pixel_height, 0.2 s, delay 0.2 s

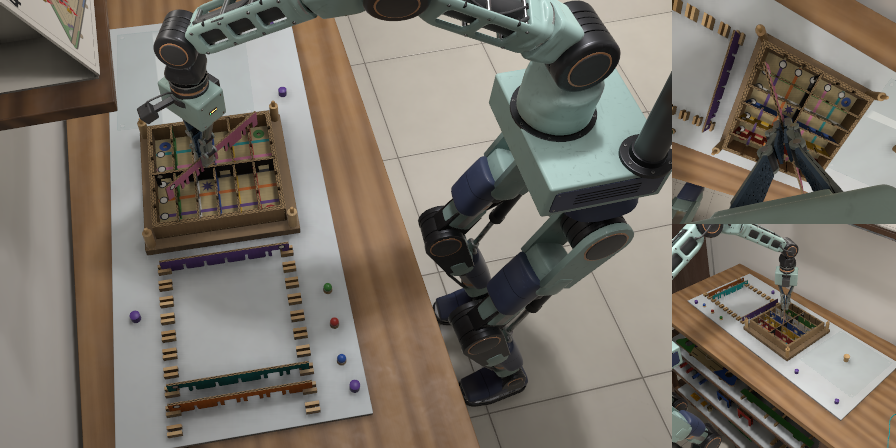R -239 1093 874, -1 100 0, -78 -1 63, 3. Base. Camera 1231, 0 83 55, 100 0 0

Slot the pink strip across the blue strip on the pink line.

R198134137500560501497 B500500500
